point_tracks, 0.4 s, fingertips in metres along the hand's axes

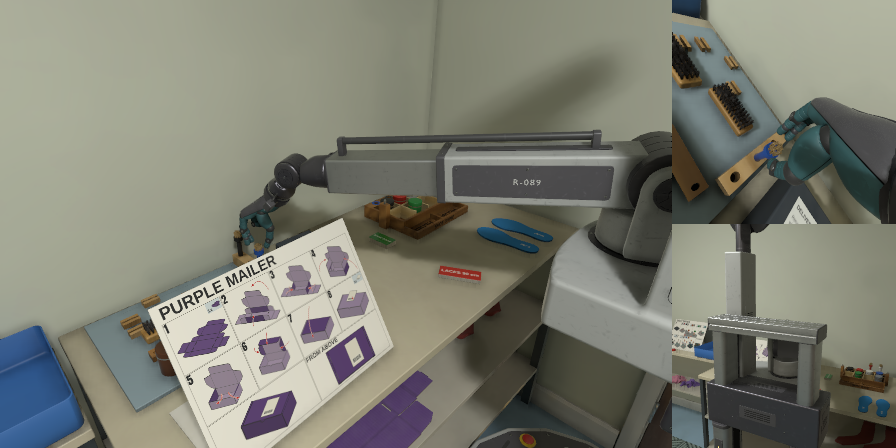R -202 44 1118, 2 89 46, -91 -17 38, 38, tips 15 21 122, 24 74 123, 6 74 123, -9 32 78, -18 32 70. Base. Camera 675, -2 -89 -46
0: (251.5, 197.5, 1.063)
1: (266.3, 242.3, 1.107)
2: (247.4, 238.1, 1.129)
3 thumb: (0.015, 0.021, 0.122)
4 index: (0.024, 0.074, 0.123)
5 middle: (0.006, 0.074, 0.123)
6 ring: (-0.009, 0.032, 0.078)
7 little: (-0.018, 0.032, 0.070)
base: (0.000, 0.000, 0.000)

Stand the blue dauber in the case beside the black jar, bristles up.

0: (252.5, 206.7, 1.075)
1: (267.1, 250.7, 1.119)
2: (248.4, 246.3, 1.141)
3 thumb: (0.015, 0.021, 0.123)
5 middle: (0.006, 0.073, 0.123)
6 ring: (-0.009, 0.031, 0.078)
7 little: (-0.018, 0.032, 0.071)
